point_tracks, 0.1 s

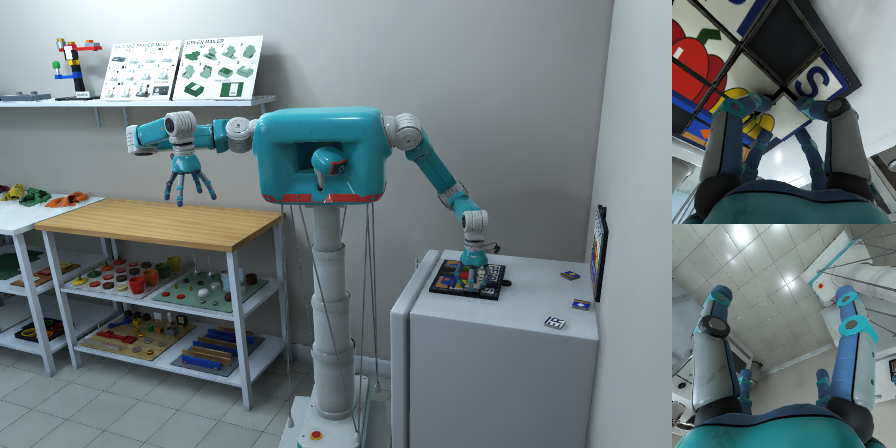R -433 -82 1559, 4 95 31, 99 0 -15, 126, tips 0 -73 123, 72 0 123, 0 72 123, -72 0 123. L 437 195 1677, 4 95 30, 93 8 -37, 41, tips 0 26 123, 27 0 123, 0 -28 123, -28 0 123. Base. Camera 756, -4 -95 -31
0: (183.8, 155.3, 1.522)
1: (166.0, 195.4, 1.570)
2: (212.7, 195.2, 1.549)
3: (0.000, -0.073, 0.123)
4: (0.072, 0.000, 0.123)
5: (0.000, 0.072, 0.123)
6: (-0.072, 0.000, 0.123)
10: (473.3, 249.0, 1.640)
11: (481.7, 285.4, 1.666)
12: (462.1, 283.1, 1.688)
13: (0.000, 0.026, 0.123)
14: (0.027, 0.000, 0.123)
15: (0.000, -0.028, 0.123)
16: (-0.028, 0.000, 0.123)
base: (0.000, 0.000, 0.000)

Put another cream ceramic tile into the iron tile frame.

10: (473.2, 249.1, 1.640)
11: (482.4, 285.6, 1.665)
12: (461.3, 283.1, 1.689)
13: (0.000, 0.029, 0.123)
14: (0.030, 0.000, 0.123)
15: (0.000, -0.031, 0.123)
16: (-0.030, 0.000, 0.123)
